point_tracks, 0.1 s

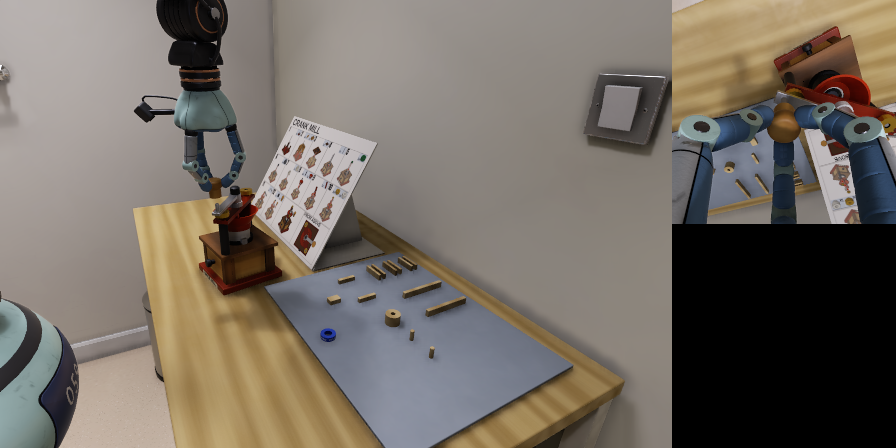R -210 -75 684, -2 90 43, 34 -40 85, 20, tips 0 -18 146, 15 9 146, -17 9 146. Base. Camera 428, 3 -92 -39
0: (203.2, 106.8, 0.632)
1: (204.6, 182.8, 0.667)
2: (218.8, 175.5, 0.701)
3: (0.000, -0.018, 0.146)
4: (0.015, 0.009, 0.146)
5: (-0.017, 0.009, 0.146)
base: (0.000, 0.000, 0.000)

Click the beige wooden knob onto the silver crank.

0: (203.2, 110.9, 0.633)
1: (207.8, 184.9, 0.675)
2: (216.6, 180.1, 0.697)
3: (0.000, -0.006, 0.141)
4: (0.001, 0.000, 0.138)
5: (-0.004, 0.002, 0.139)
